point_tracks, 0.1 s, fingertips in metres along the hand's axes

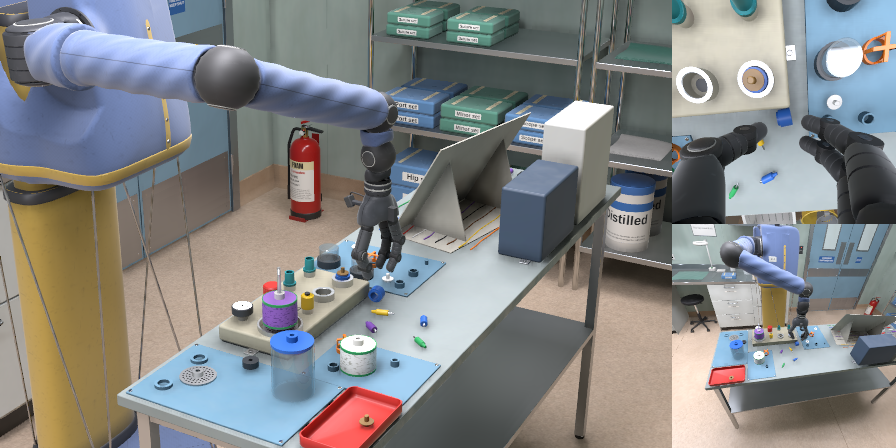R 91 95 2408, 0 92 38, 63 -30 72, 43, tips 0 -34 177, 15 32 178, -15 32 178. Base. Camera 1052, 0 -92 -38
0: (376.4, 215.6, 2.362)
1: (367.1, 269.7, 2.385)
2: (384.0, 260.6, 2.430)
3 thumb: (0.000, -0.034, 0.177)
4 index: (0.015, 0.032, 0.178)
5 middle: (-0.015, 0.032, 0.178)
base: (0.000, 0.000, 0.000)

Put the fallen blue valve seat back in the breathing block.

0: (377.0, 219.1, 2.365)
1: (368.4, 273.3, 2.387)
2: (383.9, 263.6, 2.434)
base: (0.000, 0.000, -0.001)
